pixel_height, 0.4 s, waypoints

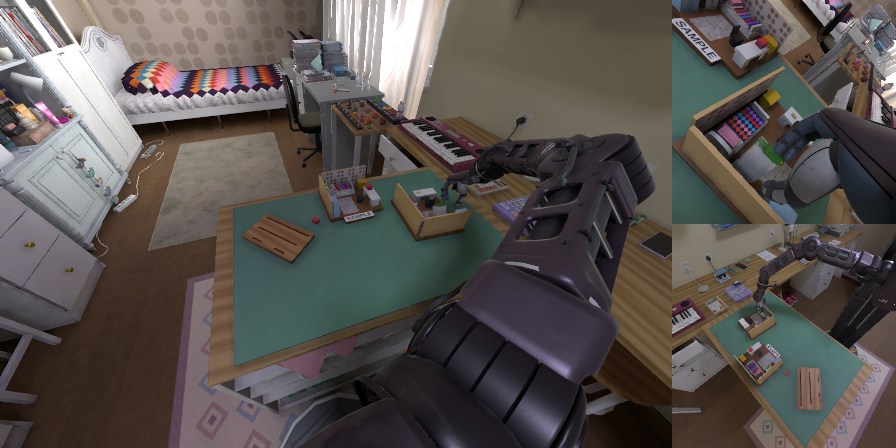R 363 460 544, 5 99 -12, -38 13 91, 29, tips 12 19 105, 20 60 106, 5 60 105, -8 34 55, -18 33 50. Base. Head -38 46. Camera 603, 0 72 69, 100 0 0

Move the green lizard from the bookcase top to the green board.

R442194137489533492501t500499500i500501500m500501500r500500500l500500500 B500500500
